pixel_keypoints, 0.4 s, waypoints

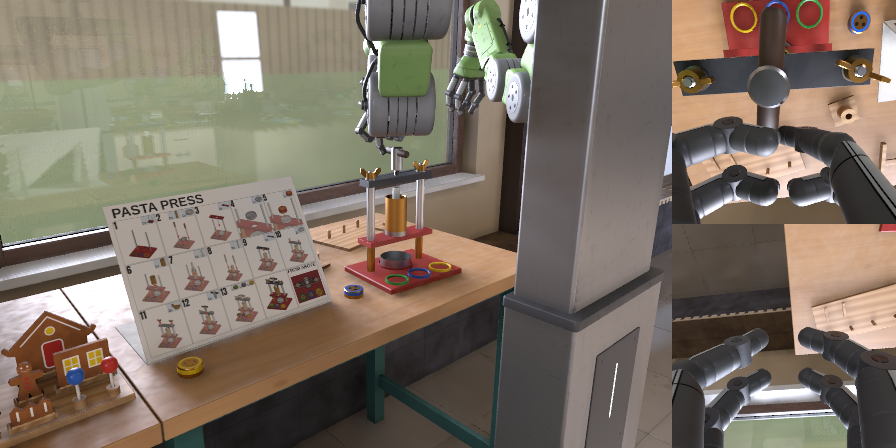R 367 -336 1552, -11 88 47, -83 18 -53, 22, tips 18 -19 146, 18 19 147, -18 19 147, -18 -19 147. L 119 -186 1326, 3 97 26, -88 15 -46, 0, tips 0 1 147, 18 -11 108, -18 -11 108, -18 11 108. Base. Camera 509, -2 -96 -28

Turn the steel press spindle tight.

R634264500630326501618327498i500500500m500500500r500499500 L573313483570389485577388485t500499500i500500500m500499501r500500500 B501500500
